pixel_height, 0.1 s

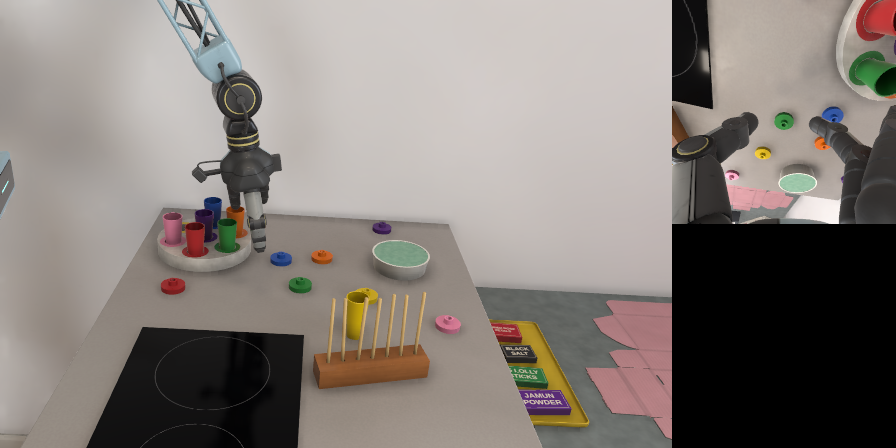R -121 545 1096, 14 99 2, -23 1 97, 64, tips 0 -45 176, 30 123 159, 0 43 178, -30 125 157. Camera 687, 3 43 90, 100 -7 0

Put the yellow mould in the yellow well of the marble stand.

R276239139499497503501t500499500i500504497m500500500r500500500
